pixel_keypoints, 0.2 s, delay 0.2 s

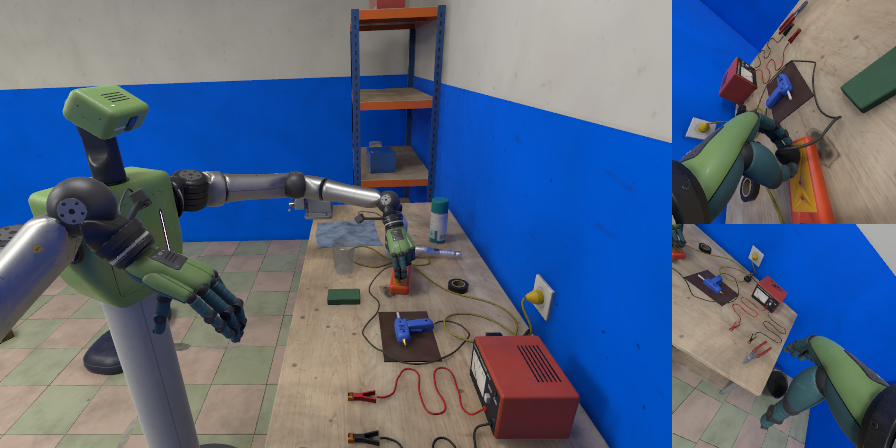R -200 148 567, 4 92 39, 100 -4 -1, 96, tips 15 -12 123, 21 106 124, 4 106 125, -13 107 122, -28 104 102. L 198 149 1209, 20 90 38, -7 -38 92, 27, tips 15 -24 124, 24 -65 125, 7 -67 125, -10 -43 56, -22 -42 51. Camera 1583, -4 -92 -39

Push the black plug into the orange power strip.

R348540500 L557520499560566494563574506t504461483i497520492m499519492r500501501l500500500
